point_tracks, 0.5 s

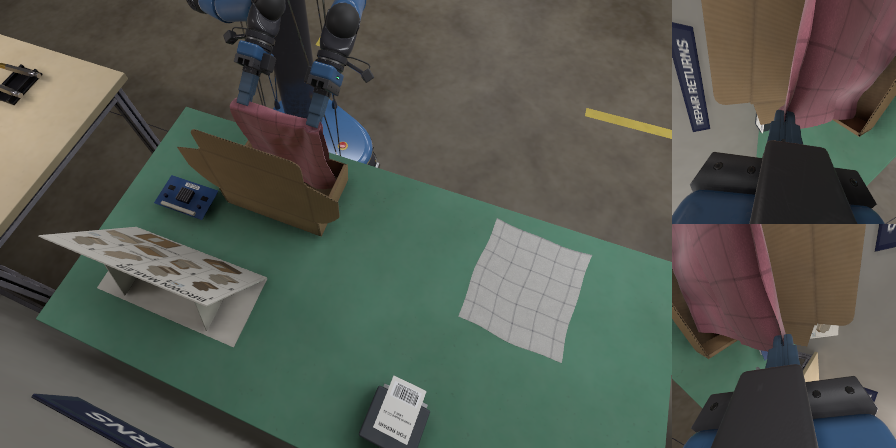R -219 -298 996, -29 93 21, -27 13 -95, 2. L -51 -236 957, -30 93 21, 27 -13 95, 3. Base. Camera 1850, -5 -43 -90
0: (256.4, 47.9, 0.971)
1: (245.9, 99.7, 1.006)
2: (241.5, 98.3, 0.985)
10: (328.1, 68.3, 0.932)
11: (314.5, 121.4, 0.968)
12: (311.3, 120.3, 0.947)
base: (0.000, 0.000, 0.000)

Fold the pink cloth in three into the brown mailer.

0: (246.7, 88.4, 0.993)
1: (240.4, 137.0, 1.044)
2: (236.2, 137.6, 1.026)
10: (317.1, 109.6, 0.954)
11: (307.3, 158.9, 1.007)
12: (303.5, 160.1, 0.985)
